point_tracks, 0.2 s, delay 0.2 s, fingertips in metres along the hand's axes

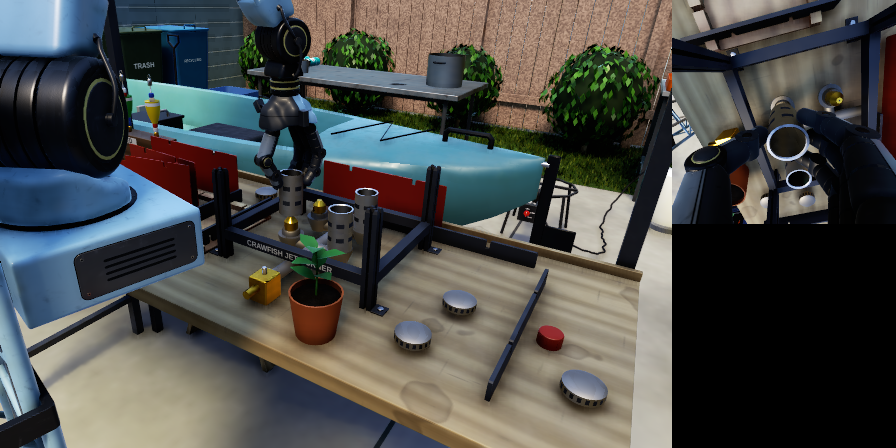R -101 -105 1042, 0 90 45, 74 -30 60, 47, tips 0 -32 175, 30 24 176, 0 38 179, -30 25 176. Base. Camera 544, 3 -91 -42
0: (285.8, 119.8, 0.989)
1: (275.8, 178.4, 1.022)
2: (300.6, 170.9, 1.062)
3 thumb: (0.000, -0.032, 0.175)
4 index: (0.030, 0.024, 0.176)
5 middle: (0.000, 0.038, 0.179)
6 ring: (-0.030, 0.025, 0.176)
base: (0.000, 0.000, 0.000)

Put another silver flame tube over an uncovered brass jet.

0: (283.8, 126.1, 0.992)
1: (278.0, 183.3, 1.032)
2: (297.4, 176.6, 1.063)
3 thumb: (0.000, -0.021, 0.172)
4 index: (0.030, 0.025, 0.177)
5 middle: (0.000, 0.021, 0.175)
6 ring: (-0.030, 0.024, 0.176)
